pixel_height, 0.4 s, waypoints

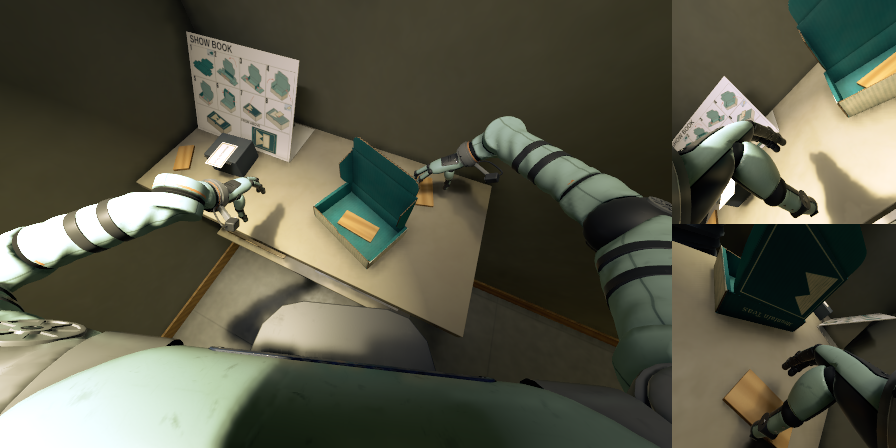R 280 541 423, 0 100 0, -99 0 17, 73, tips 13 -4 105, 17 82 105, 3 82 106. L -215 477 316, 3 100 8, -35 9 -93, 73, tips 13 4 104, 18 -82 105, 3 -82 106. Base. Head 6 56. Camera 602, -1 88 47, 100 1 0

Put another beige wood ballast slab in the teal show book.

R424193012500500500499m500500500 L252203126500500500499t500500500i500500500m500500500 B500500500
